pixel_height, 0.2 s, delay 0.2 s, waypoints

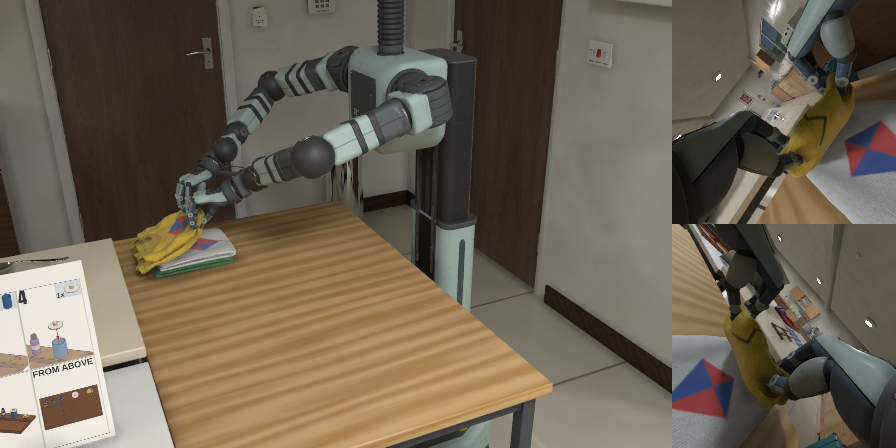R -414 705 1711, -26 90 -35, -55 -44 -71, 4, tips 15 27 105, 18 45 106, 3 42 105, -10 38 102. L -374 704 1617, -43 90 -3, 90 43 4, 3, tips 14 -27 105, 18 -43 106, 4 -43 107, -10 -39 102. Base. Camera 832, -1 41 91, 100 3 0

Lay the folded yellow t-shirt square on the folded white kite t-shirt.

R194209117501499499496t503537479i497475487m501489494r501496498 L203223119501499499497t504463480i497525487m501514491r499499500 B499500500
